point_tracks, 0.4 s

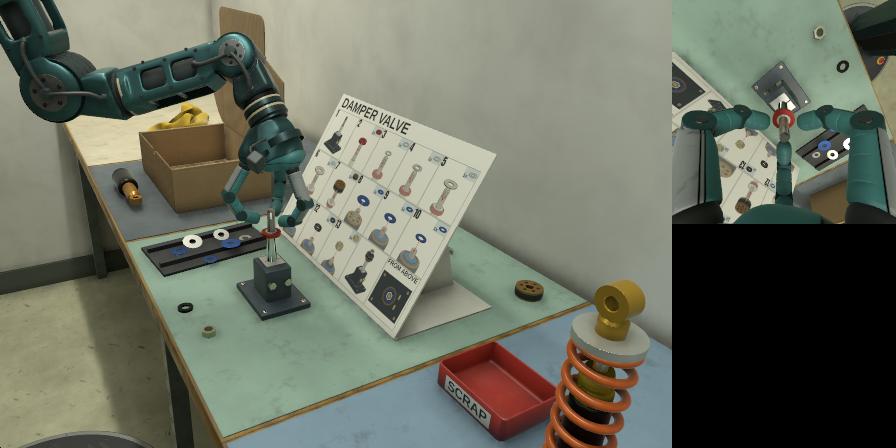R -99 -3 863, -7 92 38, -79 -28 55, 34, tips 0 -26 136, 22 13 136, -22 13 137. Base. Camera 501, 3 -91 -42
0: (271.7, 144.5, 0.818)
1: (283.0, 226.2, 0.848)
2: (257.2, 216.3, 0.878)
3: (0.000, -0.026, 0.136)
4: (0.022, 0.013, 0.136)
5: (-0.022, 0.013, 0.137)
base: (0.000, 0.000, 0.000)

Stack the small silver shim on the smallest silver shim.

0: (254.3, 123.1, 0.845)
1: (286.5, 201.6, 0.876)
2: (241.8, 190.9, 0.923)
3: (0.000, -0.044, 0.152)
4: (0.039, 0.023, 0.153)
5: (-0.040, 0.022, 0.153)
